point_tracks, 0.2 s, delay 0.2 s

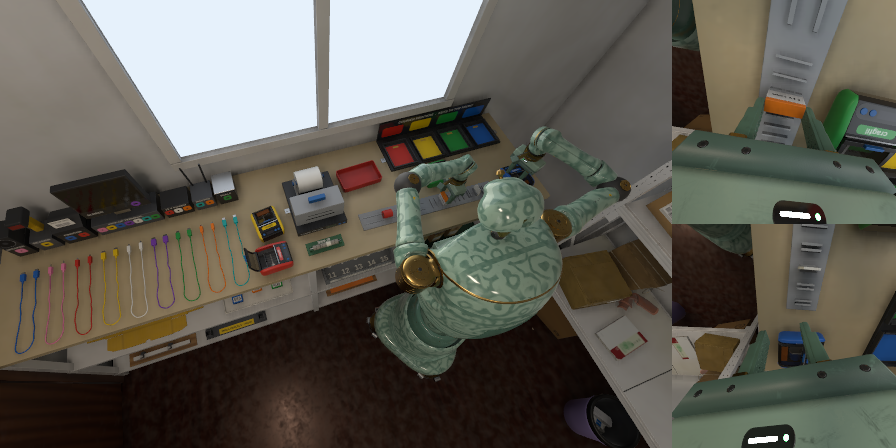R 733 -203 1304, -3 46 89, -57 -74 36, 44. L 485 -124 1398, -3 46 89, -30 -85 43, 52. Base. Camera 2043, 3 -45 -89
0: (530.4, 154.6, 1.197)
1: (519.6, 179.0, 1.292)
2: (507.7, 168.4, 1.315)
10: (455.1, 178.9, 1.292)
11: (441.5, 188.3, 1.413)
12: (448.8, 201.5, 1.383)
base: (0.000, 0.000, 0.000)

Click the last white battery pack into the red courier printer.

0: (530.4, 154.6, 1.197)
1: (519.6, 179.0, 1.292)
2: (507.6, 168.4, 1.315)
10: (456.3, 177.0, 1.281)
11: (443.0, 187.6, 1.400)
12: (449.2, 198.8, 1.374)
